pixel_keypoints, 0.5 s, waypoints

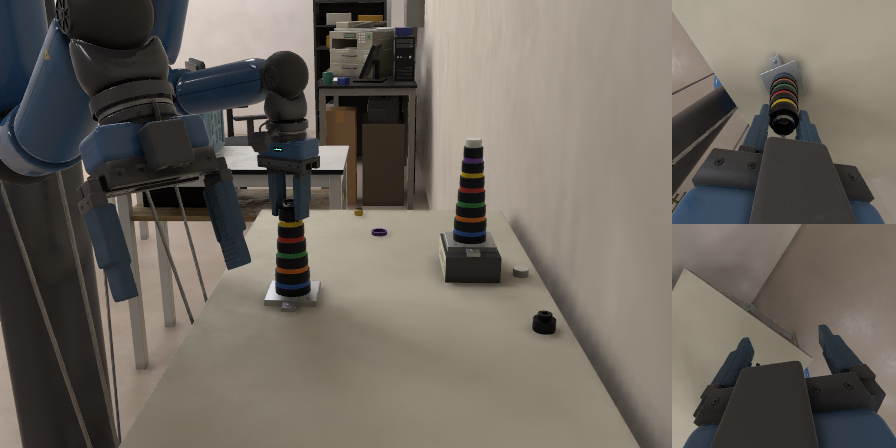R -127 37 570, 29 96 -3, -75 21 -63, 94. L -77 -24 1162, 2 95 30, 82 16 -55, 39. Base. Camera 480, -1 -95 -30

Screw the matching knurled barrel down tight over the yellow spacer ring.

R307360501 L451372500450483493457471506 B500500499
